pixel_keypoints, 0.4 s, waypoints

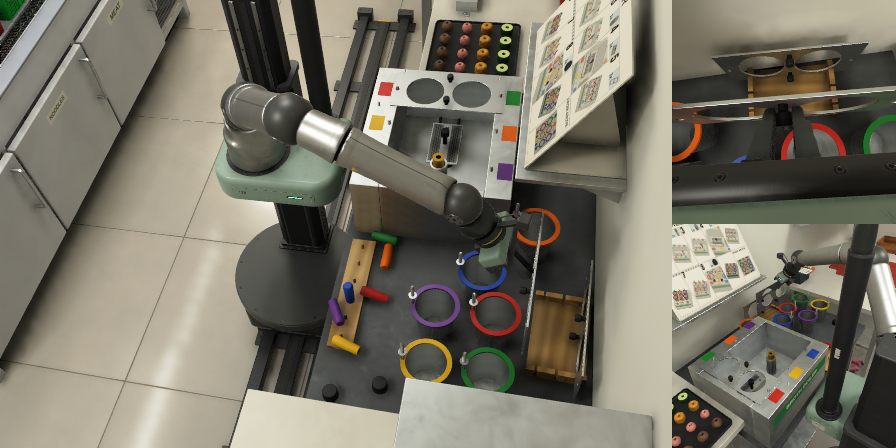R 377 90 1464, 65 57 50, -27 79 -55, 15. Base. Camera 1501, -11 -59 -80

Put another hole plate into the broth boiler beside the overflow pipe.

R604433505639480504637491510
